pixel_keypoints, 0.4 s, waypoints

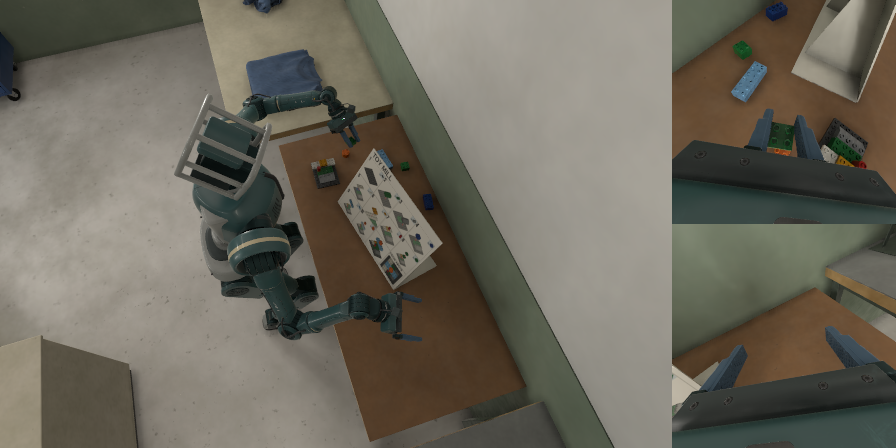R 252 296 1312, 88 27 39, -8 89 -44, 110. L 71 -332 1711, 49 78 40, -74 61 -28, 30. Base. Camera 1503, -2 -43 -90

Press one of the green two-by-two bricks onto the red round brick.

R547630500 L483354493488400492492397485 B500500500
